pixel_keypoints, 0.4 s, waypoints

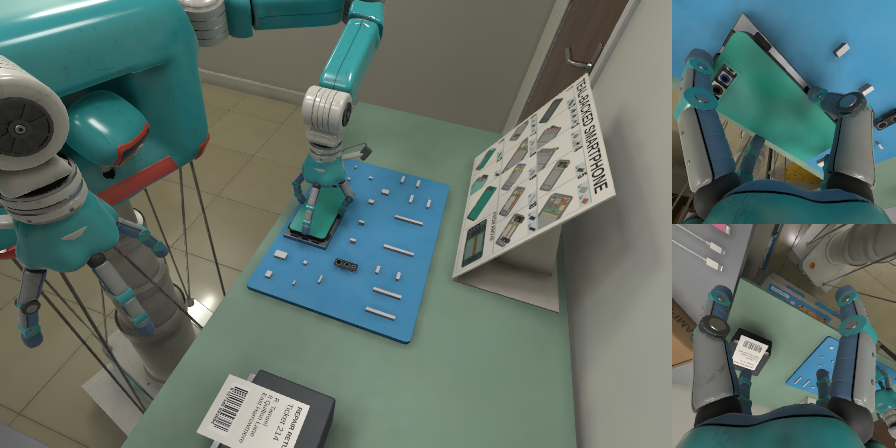R -252 70 431, -6 71 70, 59 -54 60, 126, tips 0 -73 123, 72 0 123, 0 72 123, -72 0 123. L -28 -40 818, -6 71 70, 94 28 -20, 72, tips 0 42 123, 86 0 116, 0 -43 123, -86 0 116. Camera 592, 6 -71 -70

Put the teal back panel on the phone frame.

R220473500 L487400504502478506468463503t500496500i500500500m500505500r499500499
